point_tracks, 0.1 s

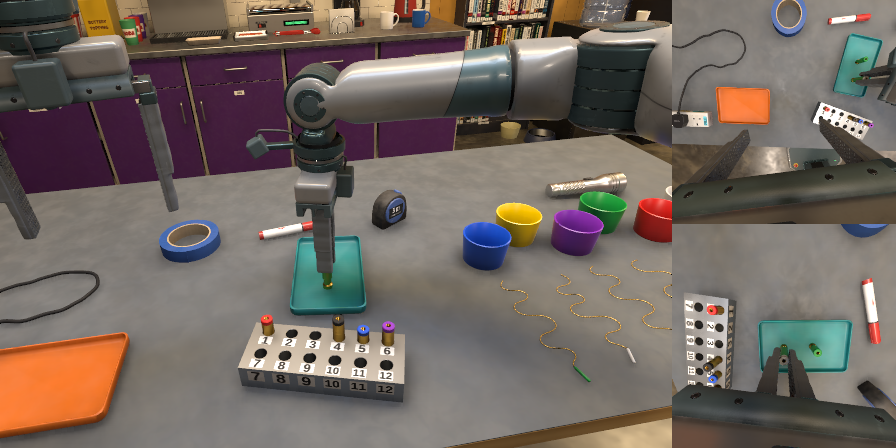R -16 57 687, 4 85 53, 15 -53 83, 15. L -249 -15 462, 4 85 53, 94 -21 27, 128. Camera 481, -4 -84 -53
0: (321.1, 192.2, 0.623)
1: (323.3, 265.9, 0.672)
2: (326.9, 252.7, 0.701)
10: (59.2, 96.4, 0.398)
11: (173.7, 195.7, 0.482)
12: (22.8, 223.9, 0.442)

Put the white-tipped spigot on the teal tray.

0: (321.2, 197.3, 0.627)
1: (324.0, 267.2, 0.682)
2: (326.1, 259.6, 0.699)
10: (59.1, 96.4, 0.398)
11: (173.6, 195.8, 0.482)
12: (22.6, 223.9, 0.442)
